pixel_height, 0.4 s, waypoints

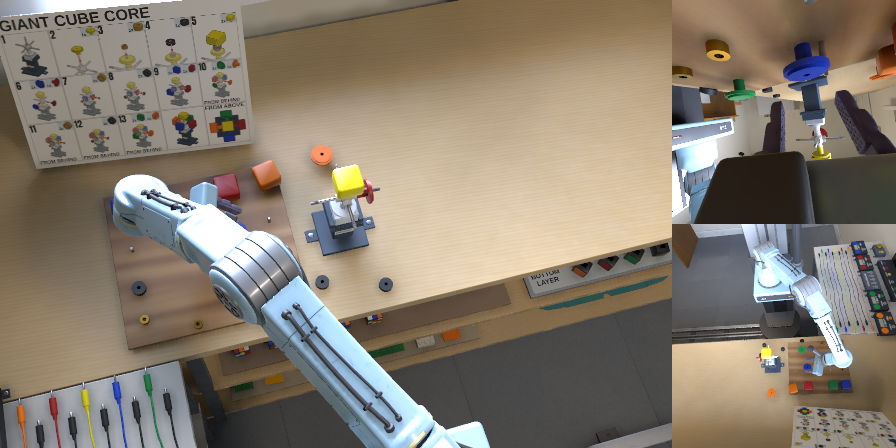R -108 1267 514, 71 70 1, -1 0 100, 51. Base. Camera 1336, 6 92 40, 100 -6 0

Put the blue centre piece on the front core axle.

R233242040500500500500 B500500500
